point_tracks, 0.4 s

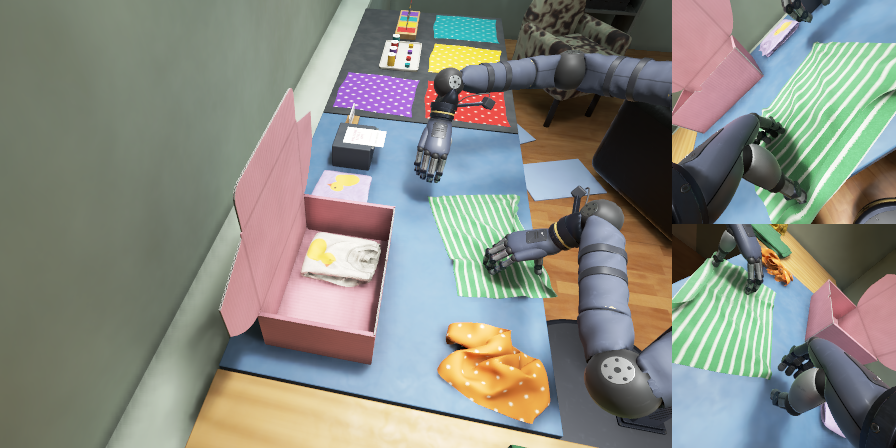R 260 -134 1093, 0 68 74, -28 70 -65, 29, tips 15 24 124, 21 69 125, 4 69 125, -12 69 121, -28 71 109. L 407 94 961, 3 68 73, 96 18 -21, 91, tips 15 7 124, 21 -98 125, 4 -100 125, -12 -94 121, -28 -95 107. Base. Camera 1588, -1 -68 -73
0: (443.3, 133.2, 1.005)
1: (435.8, 165.8, 1.109)
2: (433.3, 177.7, 1.077)
3: (0.015, 0.024, 0.124)
4: (0.021, 0.069, 0.125)
5: (0.004, 0.069, 0.125)
6: (-0.012, 0.069, 0.121)
7: (-0.028, 0.071, 0.109)
10: (528.4, 228.8, 0.873)
11: (538.2, 269.0, 0.949)
12: (487.2, 259.3, 0.972)
13: (0.015, 0.007, 0.124)
14: (0.021, -0.098, 0.125)
15: (0.004, -0.100, 0.125)
16: (-0.012, -0.094, 0.121)
17: (-0.028, -0.095, 0.107)
base: (0.000, 0.000, 0.000)

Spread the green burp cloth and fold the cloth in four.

0: (443.3, 133.3, 1.005)
1: (435.8, 165.8, 1.109)
2: (433.3, 177.7, 1.077)
10: (536.0, 230.0, 0.872)
11: (545.4, 270.2, 0.948)
12: (494.8, 260.8, 0.971)
13: (0.015, 0.006, 0.124)
14: (0.021, -0.097, 0.125)
16: (-0.012, -0.093, 0.121)
